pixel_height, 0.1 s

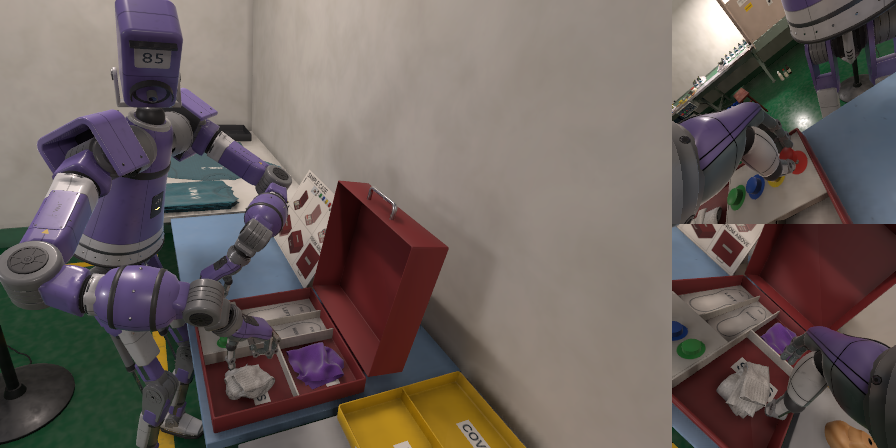R -120 687 699, -1 100 0, 82 1 57, 70, tips 15 4 125, 23 89 126, 6 90 126, -10 40 66. L -262 724 949, 0 100 1, 92 0 39, 17, tips 15 -30 124, 24 -61 126, 6 -63 125, -10 -43 56. Base. Camera 806, 4 44 90, 99 -10 0

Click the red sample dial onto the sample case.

R250356118500500500501t500500500i500500500r500500501 L215301068499500500485t503474490i497516494m500513495r500500500 B500500500
